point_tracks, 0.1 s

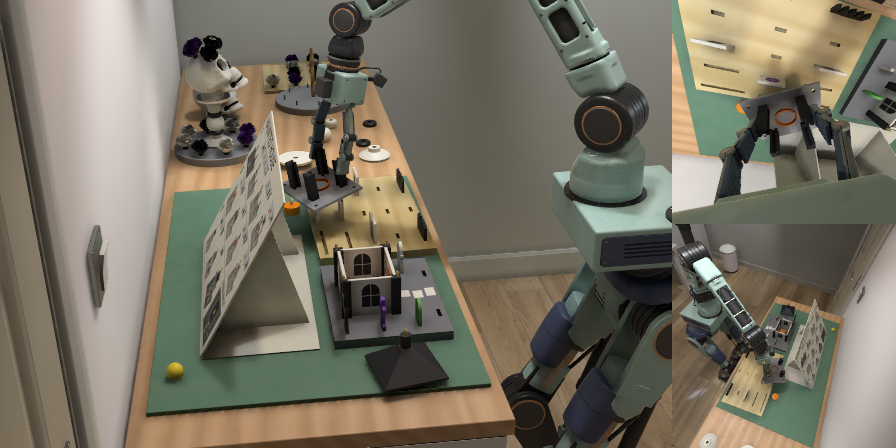R -13 -133 2010, -15 93 34, 56 36 -75, 85. Base. Camera 918, -4 -90 -43
0: (337.2, 99.1, 1.969)
1: (314.2, 149.0, 2.049)
2: (343.2, 165.4, 1.971)
base: (0.000, 0.000, 0.000)

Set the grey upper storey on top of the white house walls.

0: (348.3, 99.5, 1.941)
1: (325.2, 153.4, 2.009)
2: (358.1, 165.2, 1.946)
